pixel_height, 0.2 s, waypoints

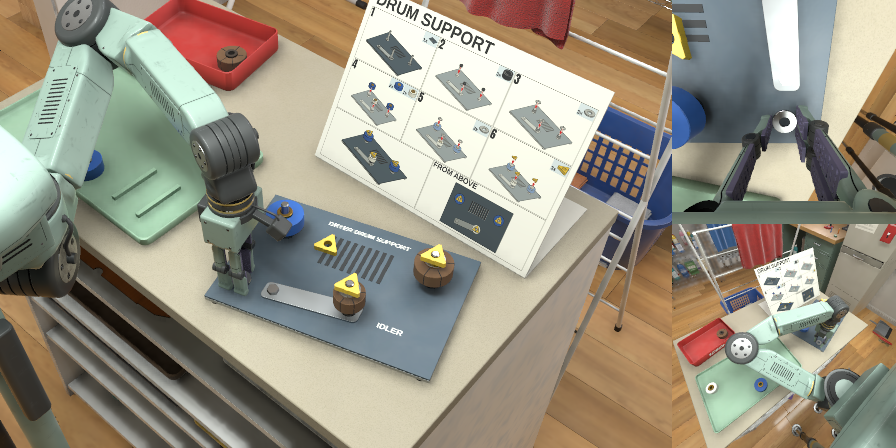R -138 950 793, 0 100 0, -41 0 -91, 30. Base. Camera 980, 0 73 68, 100 0 0

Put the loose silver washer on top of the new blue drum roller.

R239270030500500500470 B500500500
